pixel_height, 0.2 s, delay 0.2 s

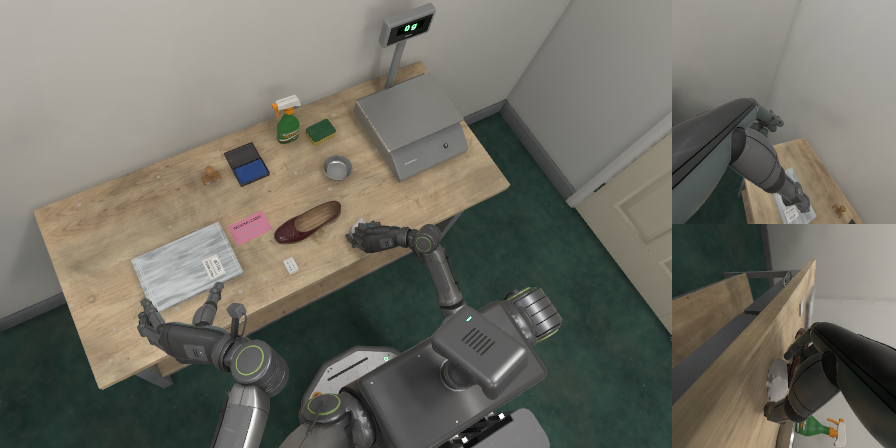R 249 1565 651, -39 62 68, -86 0 -50, 54, tips 18 7 148, 18 105 149, 7 52 89, -12 48 78, -25 46 71. L -190 978 254, -21 60 77, 96 -4 29, 114, tips 18 13 147, 25 -124 148, 5 -124 149, -15 -125 145, -33 -123 122. Camera 1584, 10 91 39, 99 -10 0

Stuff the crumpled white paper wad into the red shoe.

R360230019500500500480t500513500i500487500m500500500r500500500l500500500 L182297606500500500500
